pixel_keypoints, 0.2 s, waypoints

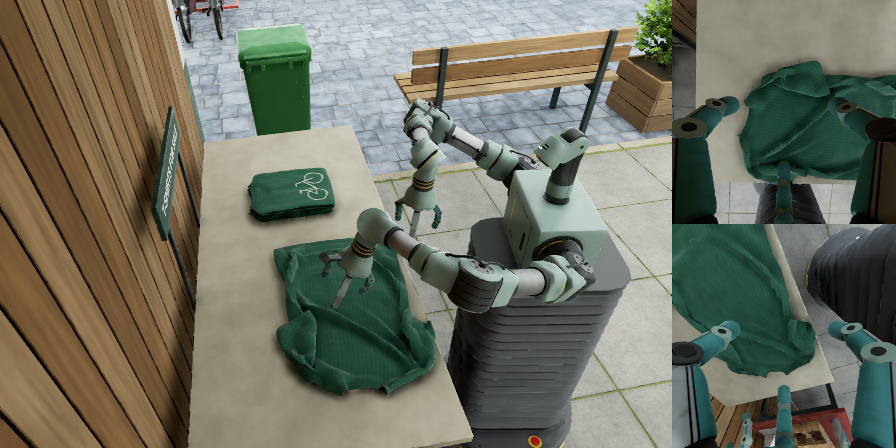R 234 9 1486, -4 77 64, 70 48 -53, 110, tips 0 -63 147, 54 31 147, -54 32 147. L 13 175 1337, -34 73 59, -66 -63 40, 110, tips 0 63 146, 55 -31 147, -55 -32 147. Base. Camera 2117, -4 -76 -65

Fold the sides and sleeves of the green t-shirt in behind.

R583455500562489499593518502t500499500i500500500m500500500 L520550500487570502521623499t500500500i500500500m499500500 B452393547
